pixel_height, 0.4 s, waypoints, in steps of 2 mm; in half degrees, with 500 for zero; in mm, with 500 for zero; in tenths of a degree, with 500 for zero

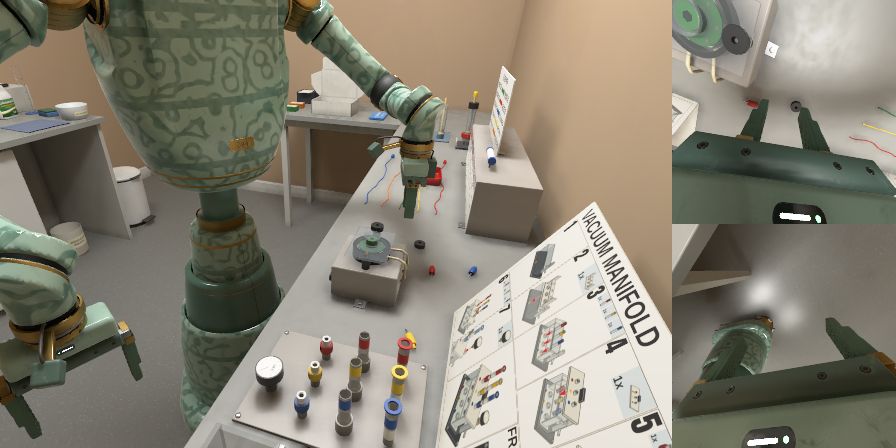R -326 446 319, 0 100 0, -71 0 -70, 110. L 167 355 727, 0 100 0, 12 0 99, 42. Base. Camera 1282, 1 48 88, 100 -2 0

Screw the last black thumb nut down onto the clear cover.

R087395419 L420216444500398500501 B500500500
